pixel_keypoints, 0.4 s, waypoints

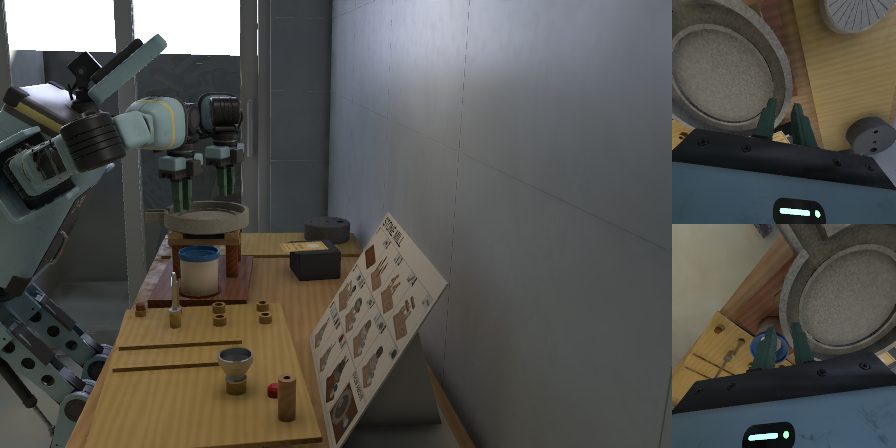R -366 -43 1581, -4 97 25, 39 -21 90, 22. L -290 -88 1754, -2 97 25, 41 -22 88, 22. Base. Camera 1358, 3 -97 -24

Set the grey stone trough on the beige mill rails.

R346417507342494505353489505 L391401508396467507388471507 B500500500
